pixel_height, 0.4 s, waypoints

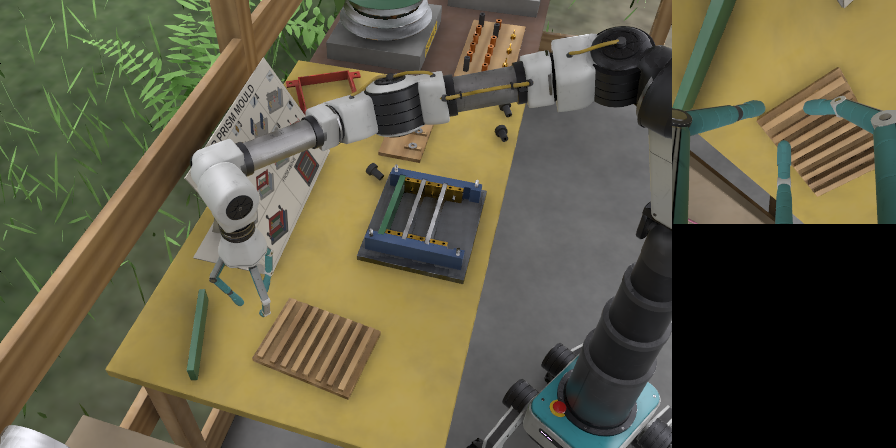R -202 1048 749, 1 100 0, 100 -1 2, 46, tips 0 -29 200, 26 15 200, -26 15 200. Base. Camera 1166, -3 74 67, 100 4 0

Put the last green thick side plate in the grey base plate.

R251302118500507501501i500500500m500500500 B500500500
